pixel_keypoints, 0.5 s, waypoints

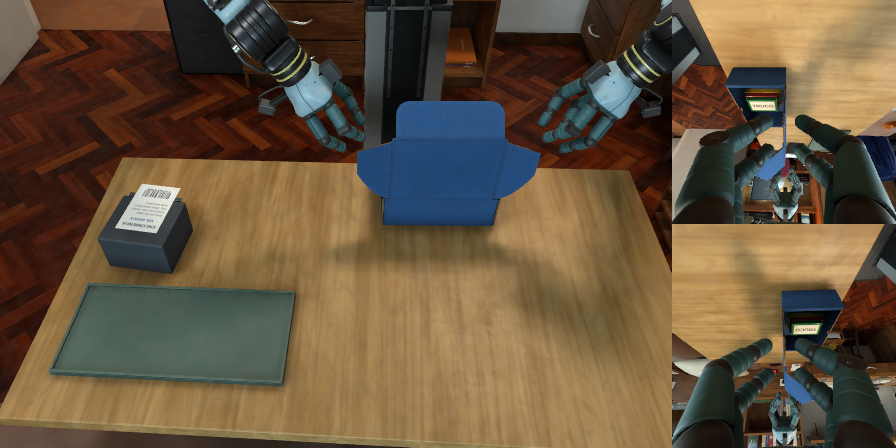R 21 -149 944, 59 55 58, 4 -74 67, 22, tips 19 -19 132, 19 19 131, -19 19 131, -19 -19 131. L 350 -146 929, -55 53 64, -6 74 -67, 22, tips 19 19 131, 19 -19 131, -19 -19 131, -19 19 131. Base. Camera 802, -2 -69 -73

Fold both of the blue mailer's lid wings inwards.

R487316539530401535530380532t500503500i500498500m500497500r500503500 L752319540693404537690383533t500498500i500502500m500502500r500497500 B500500500
